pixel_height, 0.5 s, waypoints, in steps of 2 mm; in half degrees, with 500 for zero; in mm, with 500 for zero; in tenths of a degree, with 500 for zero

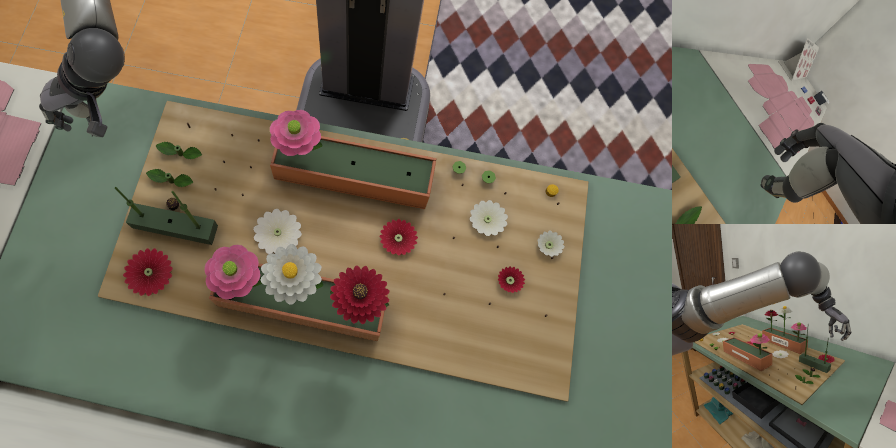R -427 850 464, 0 100 0, -100 0 8, 29, tips 13 19 105, 20 60 105, 5 60 106, -9 33 56. Base. Camera 1859, -1 95 32, 100 1 0

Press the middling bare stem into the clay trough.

R103175498500500500501t500500500i500500500m500500500r500500500 B500500500
